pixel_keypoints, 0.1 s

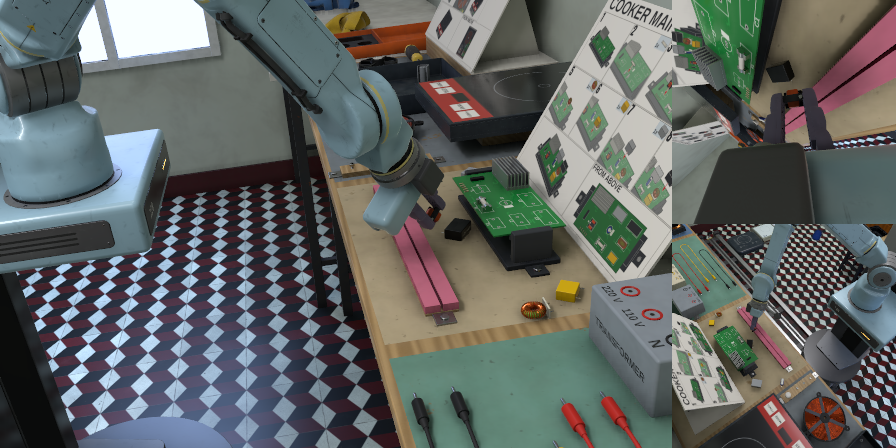R 128 -25 915, 54 51 67, -50 83 -23, 19. Camera 469, -10 -89 -45

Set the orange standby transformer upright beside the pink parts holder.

R527380526586450510583469509
